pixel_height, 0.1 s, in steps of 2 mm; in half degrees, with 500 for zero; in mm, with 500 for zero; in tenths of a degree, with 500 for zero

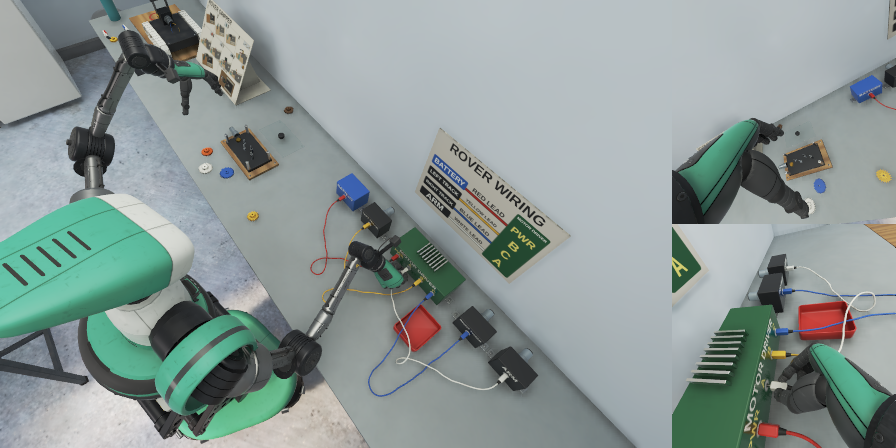R 258 1065 451, 51 71 47, 43 26 -86, 0, tips 14 37 125, 16 59 126, 6 45 63, -10 43 56, -22 42 52. L -363 677 805, 0 100 0, -66 0 -75, 96, tips 15 12 123, 21 -106 124, 4 -106 125, -13 -107 122, -28 -104 102. Base. Camera 1911, 3 86 51, 100 -3 0

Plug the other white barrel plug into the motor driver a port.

R402268424500501500500t507536481i508463479m500500500r500500499l500500500 L202100617 B500500500
